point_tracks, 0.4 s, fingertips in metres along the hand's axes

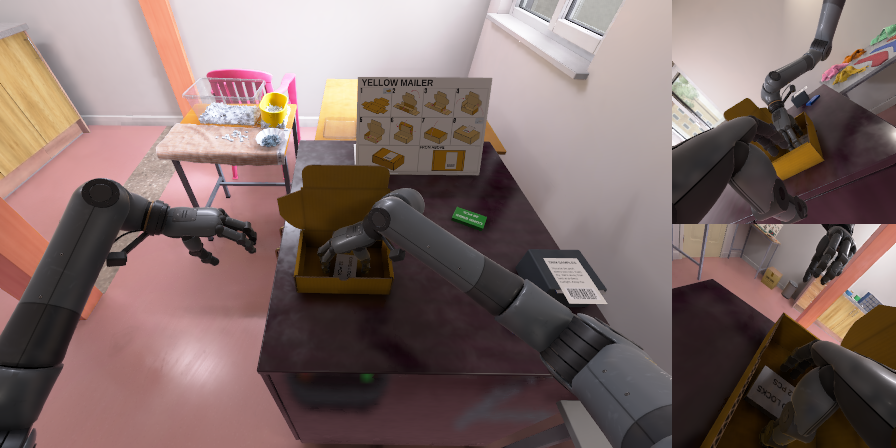R 23 105 725, -1 70 72, -99 -10 8, 76, tips 16 0 124, 28 92 124, 6 93 125, -13 40 66. L -216 58 617, 37 60 71, -91 39 15, 72, tips 17 -3 123, 28 -91 125, 6 -91 125, -13 -41 67. Base. Head 0 46. Camera 1477, 0 -70 -72
0: (346.3, 232.9, 0.639)
1: (364.4, 268.4, 0.721)
2: (325.0, 264.0, 0.729)
3 thumb: (0.016, 0.000, 0.124)
4 index: (0.028, 0.092, 0.124)
5 middle: (0.006, 0.093, 0.125)
6 ring: (-0.013, 0.040, 0.066)
10: (188.8, 215.6, 0.532)
11: (211.6, 259.5, 0.624)
12: (249.8, 242.8, 0.611)
13 thumb: (0.017, -0.003, 0.123)
14 index: (0.028, -0.091, 0.125)
15 middle: (0.006, -0.091, 0.125)
16 ring: (-0.013, -0.041, 0.067)
base: (0.000, 0.000, 0.000)
head: (0.000, 0.801)

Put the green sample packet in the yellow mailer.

0: (347.4, 212.7, 0.597)
1: (366.3, 252.9, 0.679)
2: (324.7, 248.5, 0.687)
4 index: (0.028, 0.093, 0.124)
5 middle: (0.006, 0.094, 0.125)
10: (188.9, 215.5, 0.532)
11: (211.7, 259.5, 0.624)
12: (249.9, 242.8, 0.611)
15 middle: (0.006, -0.090, 0.125)
